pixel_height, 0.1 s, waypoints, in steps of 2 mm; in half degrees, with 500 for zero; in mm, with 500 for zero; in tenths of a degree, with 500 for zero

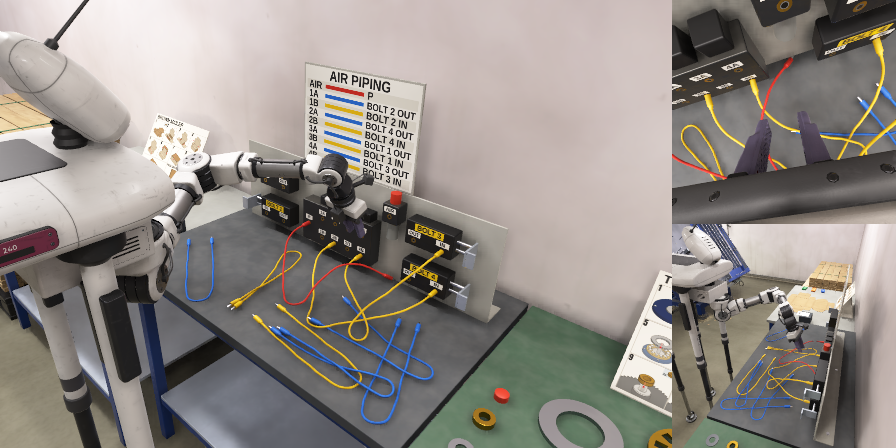R 78 632 1197, 31 90 31, 70 1 -72, 31. Base. Camera 1705, 2 46 89, 100 -4 0

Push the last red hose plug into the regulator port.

R344237512492513508504 B501500500
